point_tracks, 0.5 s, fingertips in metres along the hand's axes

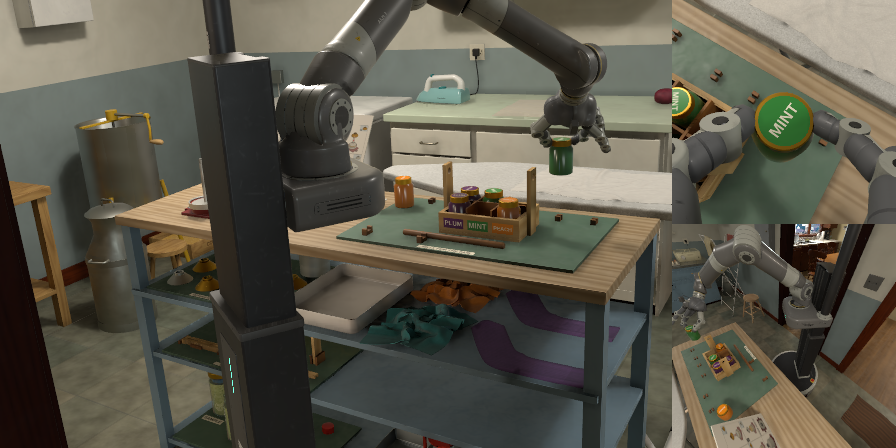R 542 -203 1793, 13 45 88, 99 -6 -11, 40, tips 0 -33 175, 30 95 176, 0 30 178, -30 98 175. Base. Camera 645, -8 -95 -31
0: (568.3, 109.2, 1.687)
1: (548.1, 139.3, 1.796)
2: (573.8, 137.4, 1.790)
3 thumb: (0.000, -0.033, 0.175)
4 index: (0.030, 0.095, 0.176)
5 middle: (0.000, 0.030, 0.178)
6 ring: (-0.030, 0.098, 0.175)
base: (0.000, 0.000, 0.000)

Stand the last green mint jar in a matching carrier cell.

0: (538.1, 94.5, 1.687)
1: (534.1, 124.3, 1.795)
2: (553.5, 123.9, 1.777)
3 thumb: (0.000, -0.019, 0.172)
5 middle: (0.000, 0.009, 0.171)
6 ring: (-0.030, 0.095, 0.177)
